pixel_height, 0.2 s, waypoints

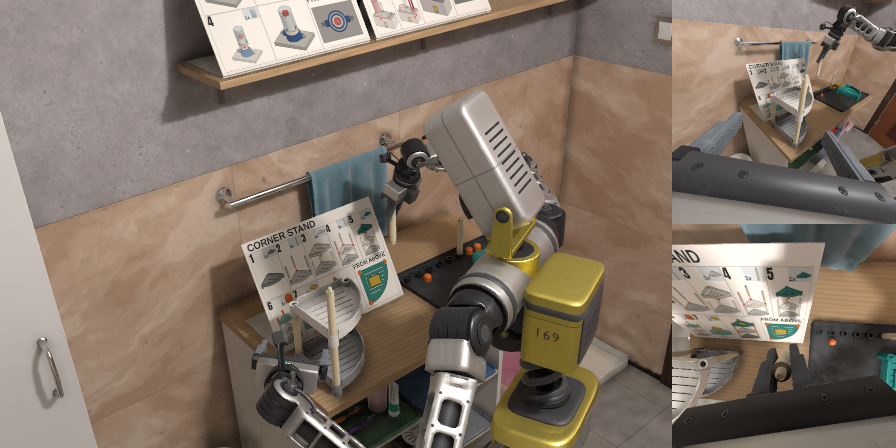R 96 892 1704, -29 93 23, 62 0 79, 17. L -132 878 1123, 5 24 97, 98 17 -10, 110. Base. Camera 1171, -3 47 88, 100 6 0

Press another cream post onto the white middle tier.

R378215297500492500483 L293350293 B500500500
